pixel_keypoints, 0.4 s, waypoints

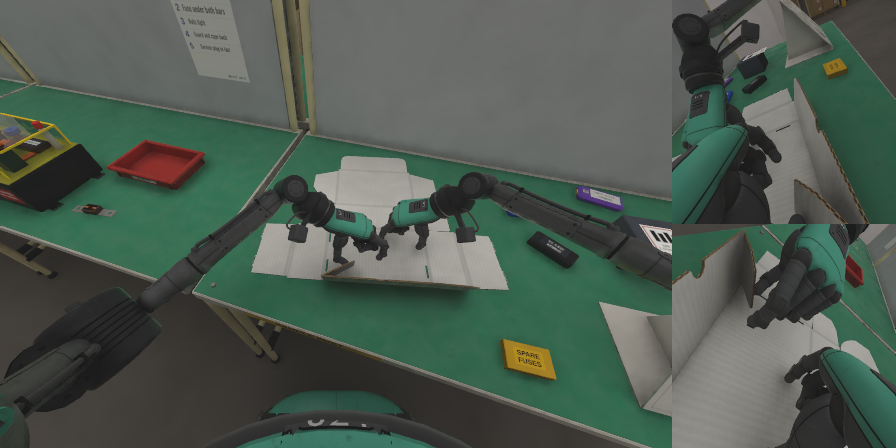R 159 43 628, 0 63 78, -97 -20 16, 52, tips 15 1 124, 15 93 125, 6 44 74, -10 40 66, -22 39 59. L 58 81 561, 21 78 59, -98 17 12, 40, tips 15 -9 116, 15 -84 117, 6 -44 74, -10 -40 66, -22 -39 60. Base. Head 0 46. Camera 530, 0 -63 -77

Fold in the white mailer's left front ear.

R574485526580536519548527522t499497499i500496500m500500501r500500500l500500500 L513489518508553522536548519t500501500i500499500m500500499r500500500l500500500 B500500500 E500500
